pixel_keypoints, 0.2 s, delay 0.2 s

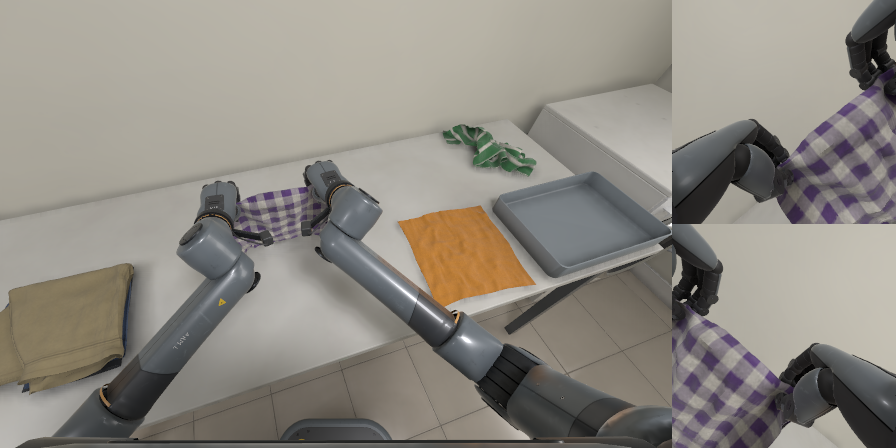R -51 -81 699, -19 17 97, -33 -94 10, 0, tips 18 43 120, 25 60 124, 6 59 123, -13 56 121. L -231 -37 663, -14 15 98, 19 97 -12, 0, tips 18 -42 121, 25 -59 124, 6 -60 124, -13 -55 121. Base. Head 0 52. Camera 1503, 0 -62 -78

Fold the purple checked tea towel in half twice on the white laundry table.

R481410542474432538472420534t502518492i499487495m500495498r500500500 L384440544396455539395447535t503480491i499515494m500507497r500499500 B500500500 E499500
